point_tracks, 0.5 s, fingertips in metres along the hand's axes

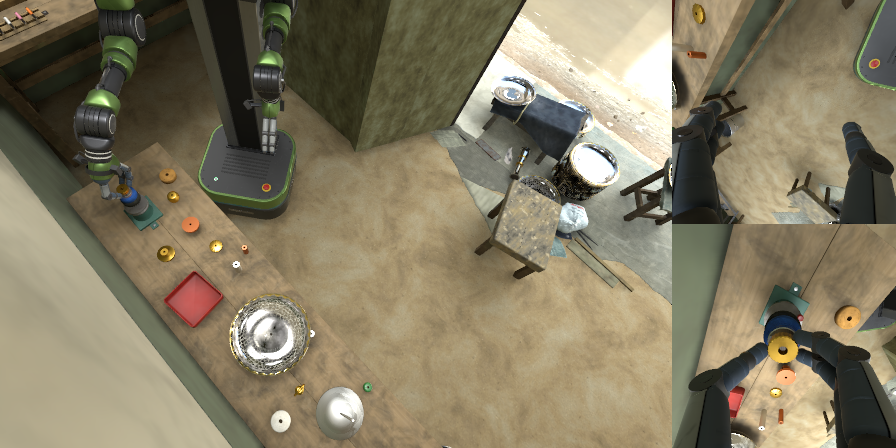R -643 -108 1130, -9 40 91, 22 -89 40, 27, tips 0 -25 145, 12 18 146, -12 19 147. L -219 -292 1276, -10 75 65, 0 -65 76, 126, tips 0 75 145, 12 -74 147, -12 -74 147. Base. Camera 1226, 9 -40 -91
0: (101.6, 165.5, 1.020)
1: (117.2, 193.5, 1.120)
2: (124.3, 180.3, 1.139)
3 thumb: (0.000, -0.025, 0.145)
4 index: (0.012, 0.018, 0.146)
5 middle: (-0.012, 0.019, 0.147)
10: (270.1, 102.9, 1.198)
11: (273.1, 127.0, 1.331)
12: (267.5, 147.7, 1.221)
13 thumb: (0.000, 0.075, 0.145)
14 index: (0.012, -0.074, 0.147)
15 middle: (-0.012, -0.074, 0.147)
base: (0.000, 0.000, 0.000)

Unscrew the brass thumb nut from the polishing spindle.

0: (102.0, 165.4, 1.020)
1: (111.3, 189.3, 1.124)
2: (130.8, 184.5, 1.135)
3 thumb: (0.000, -0.029, 0.145)
4 index: (0.012, 0.022, 0.146)
5 middle: (-0.012, 0.023, 0.146)
10: (270.1, 103.0, 1.198)
11: (273.2, 127.1, 1.331)
12: (267.6, 147.8, 1.221)
